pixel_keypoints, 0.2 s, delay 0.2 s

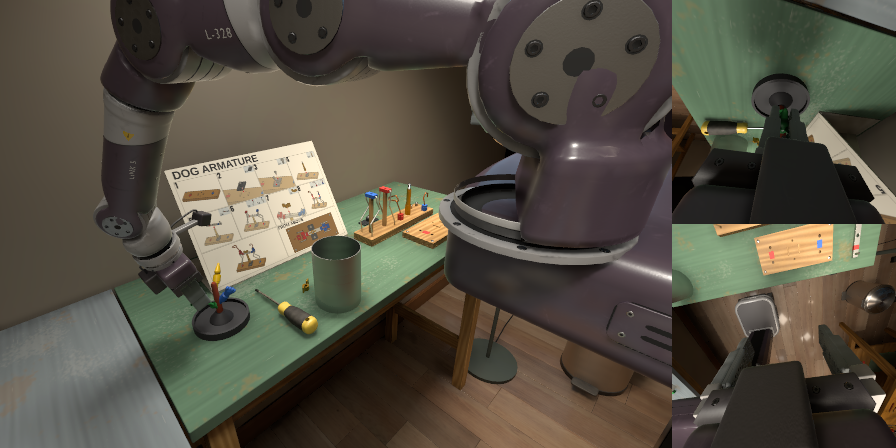R 344 -242 743, 4 90 43, 74 -32 59, 94. L -259 140 624, 17 71 68, -72 -38 58, 14. Base. Camera 466, -4 -90 -43

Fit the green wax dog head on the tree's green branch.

R660249500639343500663333500 L332549507362605499366614513 B500500500
